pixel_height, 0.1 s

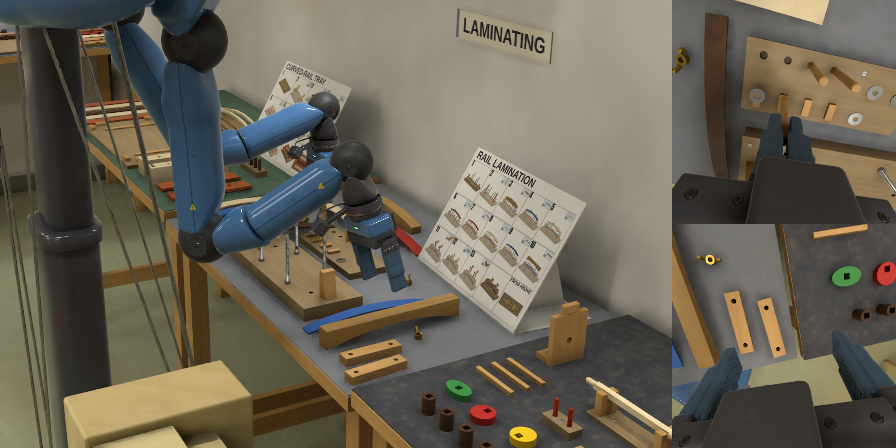R 91 738 1642, 26 96 -5, 47 -17 -87, 94. L -22 807 2263, 1 100 0, 49 0 -87, 8. Base. Camera 935, 0 36 93, 100 -1 0

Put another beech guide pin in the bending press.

R382276197500500500500 L305199132500500500492
